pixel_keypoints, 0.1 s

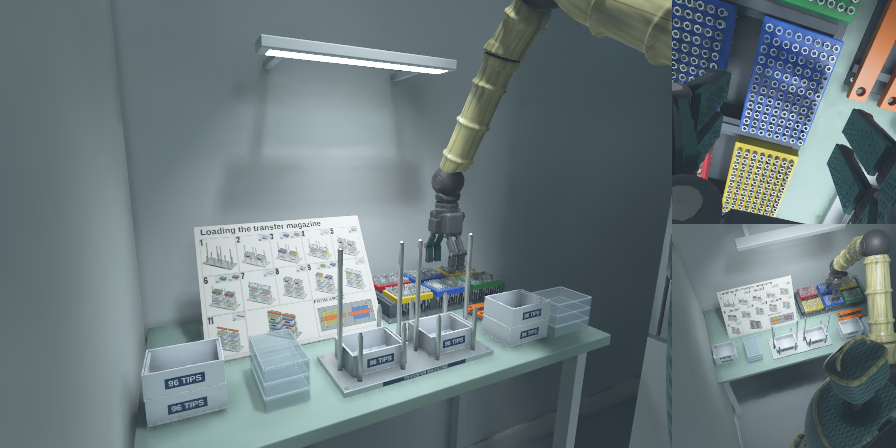R 310 109 1047, 1 98 19, 40 17 -90, 85. Base. Camera 423, 0 -98 -18

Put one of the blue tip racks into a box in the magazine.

R608498499595553500619568500 B500500500
